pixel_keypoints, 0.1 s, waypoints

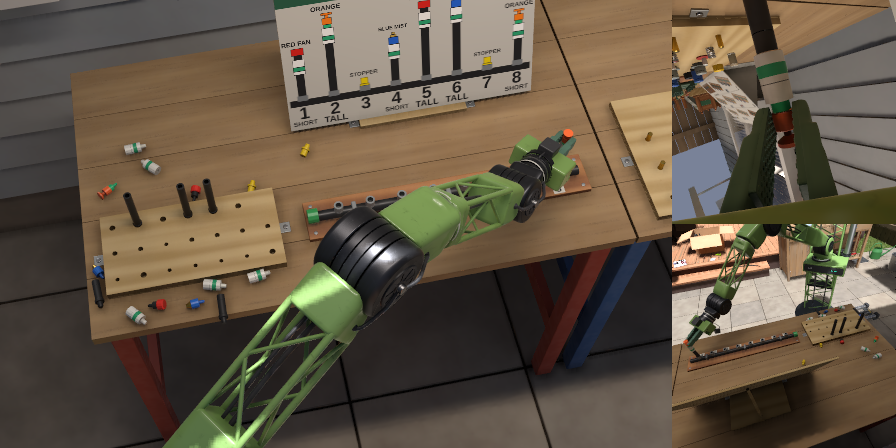R 460 -171 1928, 59 -48 65, -78 -53 32, 15. Base. Camera 1736, -1 -50 -87

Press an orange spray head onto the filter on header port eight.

R702410501741380499717360502 B500500500
